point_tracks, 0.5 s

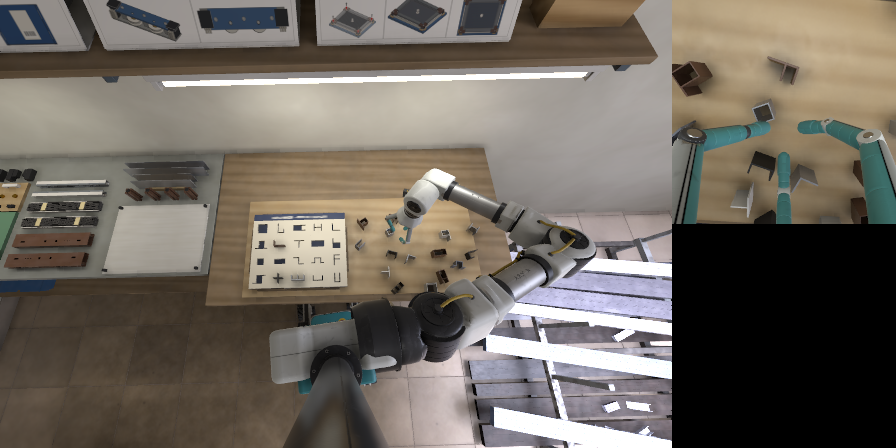R 245 31 1113, 0 36 93, 91 38 -15, 37, tips 0 -25 200, 22 13 200, -22 12 199. Base. Camera 1975, 0 -36 -93
0: (406.2, 219.4, 1.001)
1: (392.0, 228.2, 1.117)
2: (406.2, 234.0, 1.108)
3: (0.000, -0.025, 0.200)
4: (0.022, 0.013, 0.200)
5: (-0.022, 0.012, 0.199)
base: (0.000, 0.000, 0.000)

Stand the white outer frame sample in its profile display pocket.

0: (451.2, 216.4, 1.005)
1: (433.9, 223.1, 1.124)
2: (445.6, 233.4, 1.109)
5: (-0.022, 0.013, 0.199)
